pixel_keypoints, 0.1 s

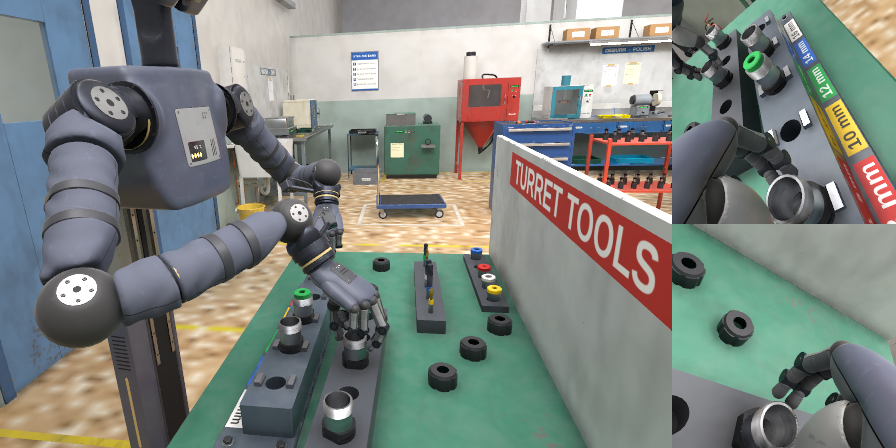R 34 188 727, 3 96 29, 90 10 -43, 43, tips 15 17 124, 24 75 125, 7 74 126, -10 40 66, -21 39 59. L -35 90 1049, 4 96 29, 4 -29 96, 37, tips 15 -18 124, 24 -70 126, 6 -70 125, -10 -43 56, -22 -42 51. Base. Camera 494, -4 -96 -29

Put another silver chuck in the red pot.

R518572502504666500535676505t500504500i500495500m500494500r500500500l500500500 L482477497485542503484557492t500504500i500492499m500493500r500502503l501501503 B500500500
